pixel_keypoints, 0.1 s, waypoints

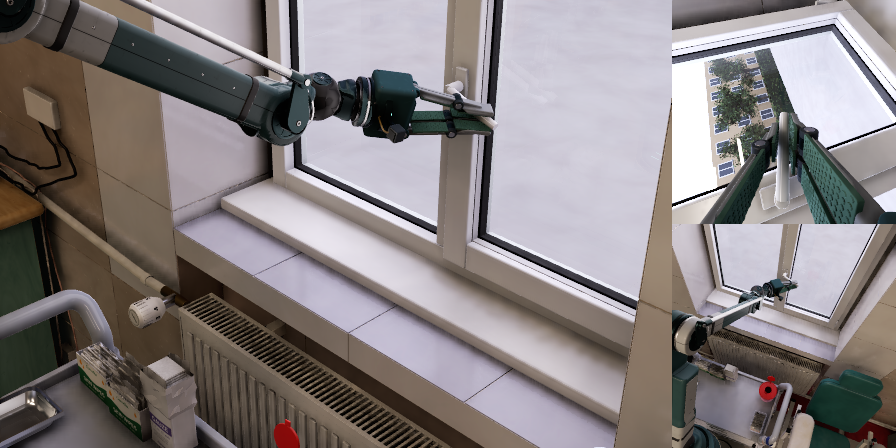R 261 -198 1829, 97 9 22, -22 71 67, 16. Camera 2148, -1 -87 -49

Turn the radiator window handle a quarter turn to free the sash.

R578323499642317498641331491
